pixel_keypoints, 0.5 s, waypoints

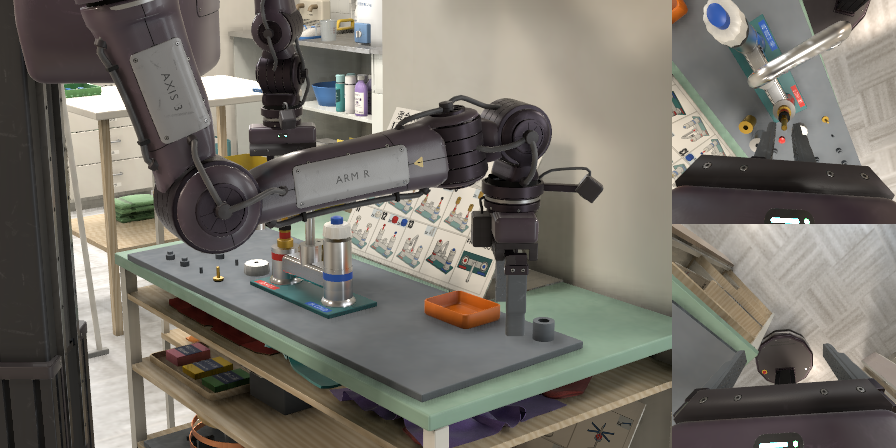R 202 97 1306, 1 97 25, -4 25 -97, 110. L -88 -49 1902, 2 97 26, -100 3 -6, 22. Base. Camera 608, -2 -97 -25

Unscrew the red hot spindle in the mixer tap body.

R674474500665597500677651500 L446383505435486504460485505 B500500500
